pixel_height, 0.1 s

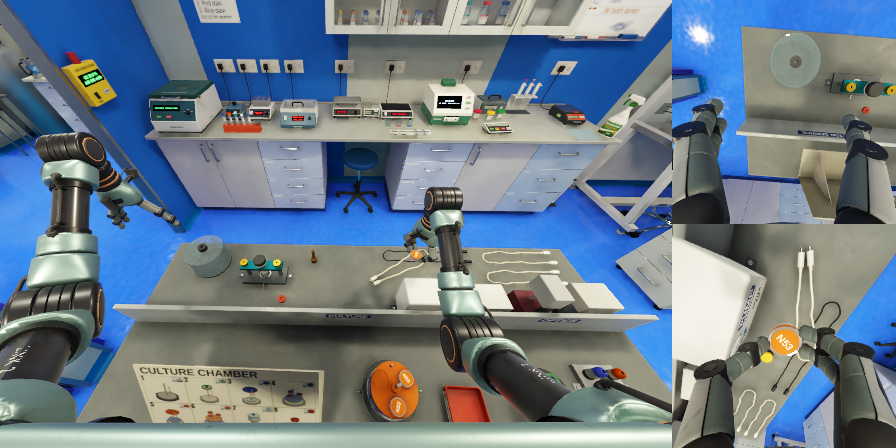R 268 614 418, 0 100 0, -46 0 89, 31, tips 0 -24 145, 12 24 146, -12 24 147. L -533 472 429, -3 100 9, 100 3 0, 126, tips 0 75 145, 12 -74 147, -12 -74 147. Base. Head 0 48. Camera 808, 0 75 67, 100 0 0

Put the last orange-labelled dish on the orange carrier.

R417252193500500500485t500508498i500493498m500493498 L148221336500500500500m500500500 B494509491 E501500
